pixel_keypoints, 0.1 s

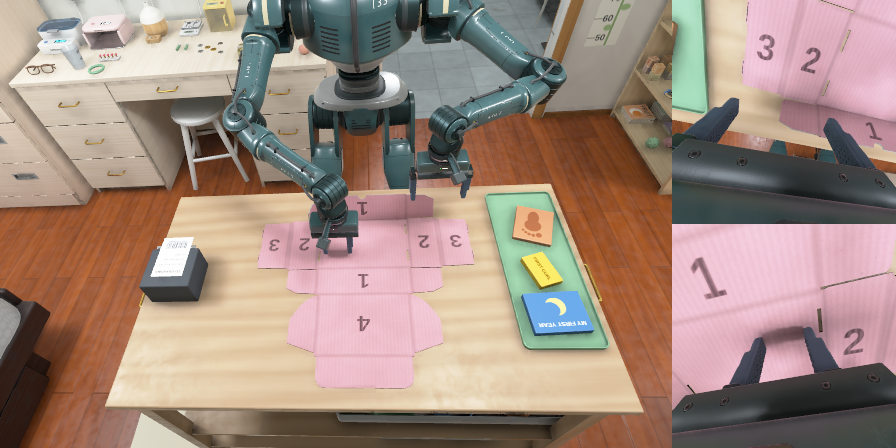R 4 61 1041, 8 63 78, -100 3 8, 50. L 250 -75 1009, 10 63 77, -100 4 9, 110. Base. Camera 867, -9 -63 -77

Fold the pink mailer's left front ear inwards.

R497496515514540513488541513 L611383541581439538632435539 B500500500
